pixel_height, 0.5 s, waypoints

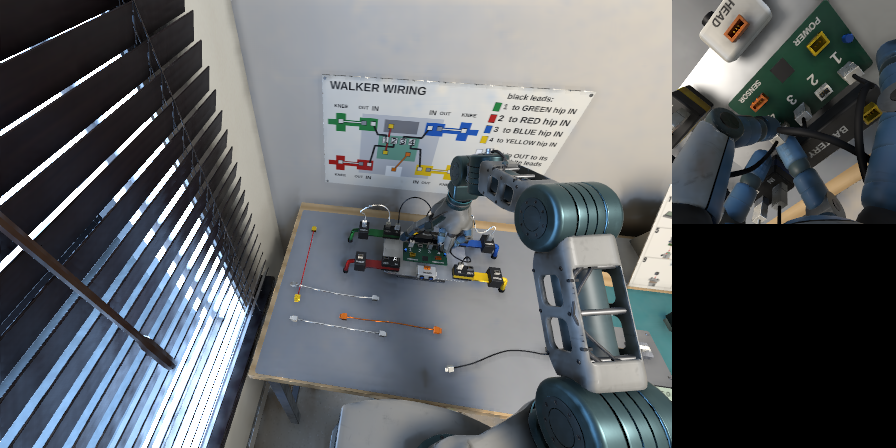R 303 711 561, 0 100 0, 14 0 99, 3, tips 0 -18 158, 107 0 150, 0 3 154, -30 0 158. Base. Camera 806, 0 75 66, 100 0 0

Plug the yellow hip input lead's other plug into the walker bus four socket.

R441242093500500500497t500517491m500480486r500500500
